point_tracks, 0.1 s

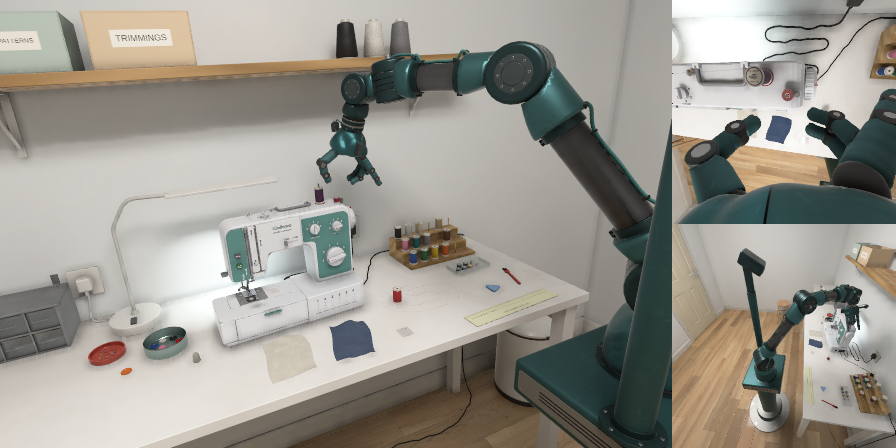R 11 -119 1079, -20 84 50, 89 -5 45, 53, tips 0 -37 134, 35 103 129, 12 34 134, -12 34 134, -35 103 129. Camera 598, -7 -94 -32
0: (348.5, 137.6, 1.019)
1: (326.9, 179.5, 1.062)
2: (350.7, 179.4, 1.095)
3: (0.000, -0.037, 0.134)
4: (0.035, 0.103, 0.129)
5: (0.012, 0.034, 0.134)
6: (-0.012, 0.034, 0.134)
7: (-0.035, 0.103, 0.129)

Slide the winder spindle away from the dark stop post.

0: (340.5, 141.9, 1.043)
1: (327.8, 185.7, 1.082)
2: (346.3, 183.9, 1.106)
3: (0.000, -0.029, 0.129)
5: (0.012, 0.024, 0.131)
6: (-0.012, 0.023, 0.131)
